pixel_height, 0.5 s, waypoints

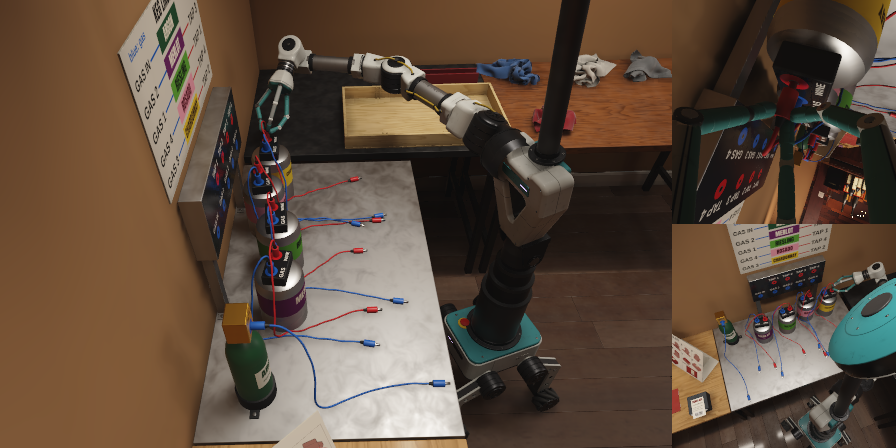R -245 923 1371, -27 54 -80, 92 -8 -37, 10, tips 0 -15 199, 7 9 197, -5 7 197. Base. Camera 1181, -2 70 71, 100 2 0

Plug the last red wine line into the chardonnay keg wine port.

R266134236507501495519t500529488i474479485m527482485 B500500500
